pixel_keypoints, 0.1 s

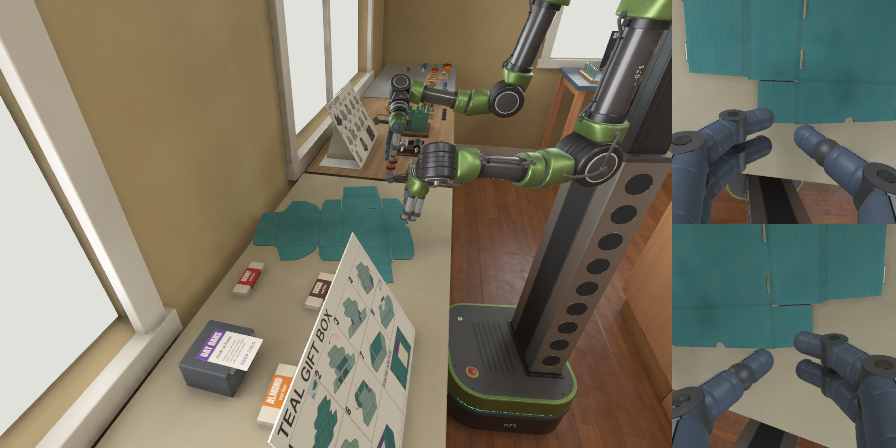R 192 -234 1272, -13 93 35, -2 -36 93, 15, tips 0 -16 145, 12 16 147, -12 16 147. L 190 -36 982, -13 66 74, 5 -75 66, 15, tips 0 16 145, 12 -16 146, -12 -16 146. Base. Camera 1554, -3 -82 -57

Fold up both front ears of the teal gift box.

R560352507555406503553402510t500500500i500500500m500500500 L582436509568476511569494506t500501501i500500501m500500501 B500500500
